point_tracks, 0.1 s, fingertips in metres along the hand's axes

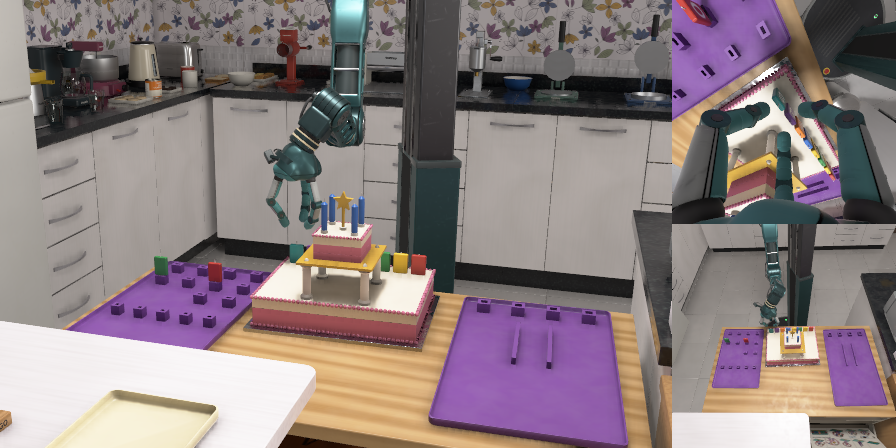R -78 -10 1709, 1 95 31, 97 -8 23, 40, tips 0 -28 153, 24 14 152, -24 14 152. Base. Camera 653, 1 -96 -29
0: (296.6, 162.4, 1.672)
1: (283.8, 219.3, 1.702)
2: (311.7, 217.1, 1.716)
3 thumb: (0.000, -0.028, 0.153)
4 index: (0.024, 0.014, 0.152)
5 middle: (-0.024, 0.014, 0.152)
base: (0.000, 0.000, 0.000)

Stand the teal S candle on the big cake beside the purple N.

0: (303.5, 141.7, 1.698)
1: (289.5, 198.5, 1.722)
2: (316.9, 197.3, 1.736)
